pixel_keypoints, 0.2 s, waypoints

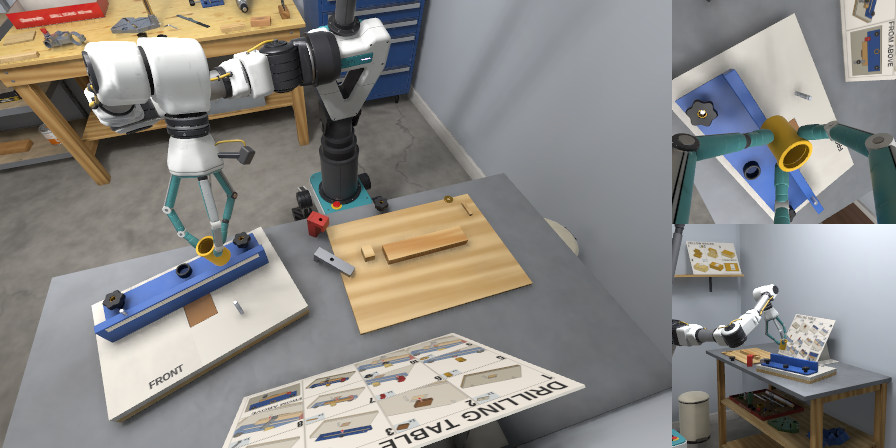R -226 38 586, -2 87 50, -46 43 -77, 32, tips 0 -19 197, 22 11 198, -23 10 198. Base. Camera 654, -2 -61 -79

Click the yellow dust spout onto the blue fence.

R341440561357523529346537543t500501500i484497496m516497496 B500500500
